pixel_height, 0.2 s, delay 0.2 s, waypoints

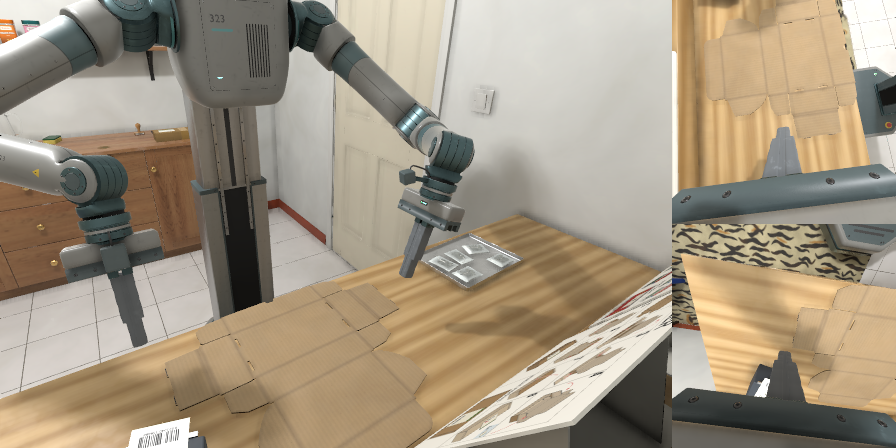R -311 438 451, 19 94 -28, 83 0 55, 0. L 161 435 653, -26 95 -18, -55 1 83, 0. Base. Camera 567, 1 45 89, 100 -2 0

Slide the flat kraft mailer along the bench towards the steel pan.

R154376043500500501500 L397303044500500500500 B500500501
